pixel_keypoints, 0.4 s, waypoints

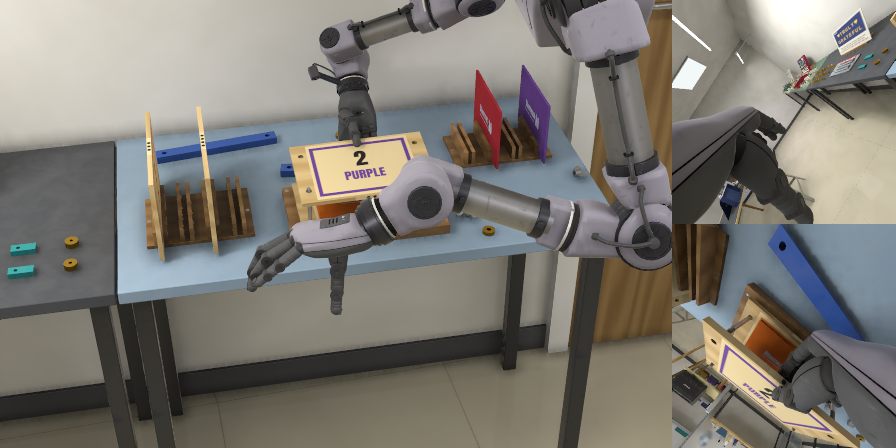R 40 -150 2156, 17 52 -84, -4 85 52, 3, tips 15 37 125, 21 55 125, 5 54 125, -12 42 56, -28 39 51. L -54 91 1497, -36 88 32, 93 35 9, 96, tips 15 12 123, 26 -105 124, 5 -106 125, -16 -106 122, -40 -102 103. Base. Camera 1264, -3 -81 -59

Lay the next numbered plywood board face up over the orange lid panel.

R509345501520380501519392500t504534483i499484493m500483491r500500500l500500501 L491483500 B500500500
